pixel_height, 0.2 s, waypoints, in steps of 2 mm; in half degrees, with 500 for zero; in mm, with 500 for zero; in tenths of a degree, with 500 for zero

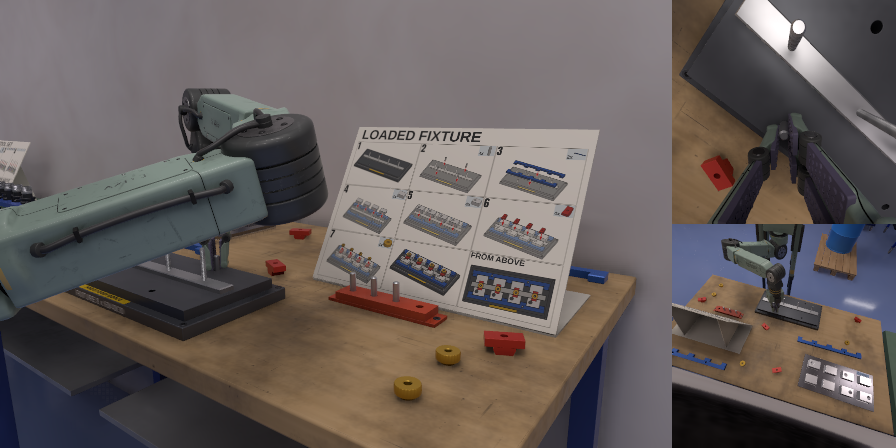R -206 247 865, 0 100 0, -100 0 -5, 9. Base. Camera 1164, 0 22 98, 100 2 0

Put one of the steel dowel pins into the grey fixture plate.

R216257458500500500516
